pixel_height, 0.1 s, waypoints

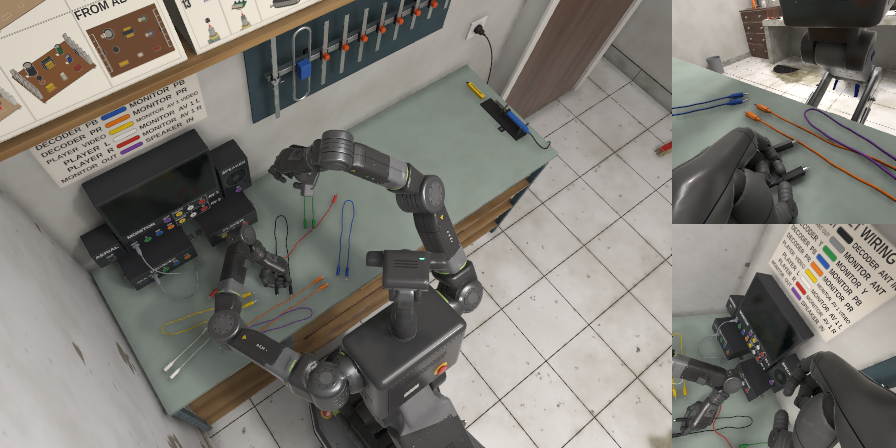R -45 1077 642, 0 100 0, -91 0 42, 8, tips 18 31 106, 18 64 108, 7 43 74, -10 40 66, -22 39 60. L -97 1608 558, 2 87 -50, -100 0 -3, 0, tips 18 -35 105, 18 -58 107, 7 -43 69, -10 -40 62, -21 -40 56. Base. Camera 1604, 6 89 45, 100 -6 0

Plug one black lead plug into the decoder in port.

R289183527500502500501t500500500i500500500m500500499r500500500l500500500 L275284014500500500499t500498499i500502499m500500497r500500497l500500499 B500500500
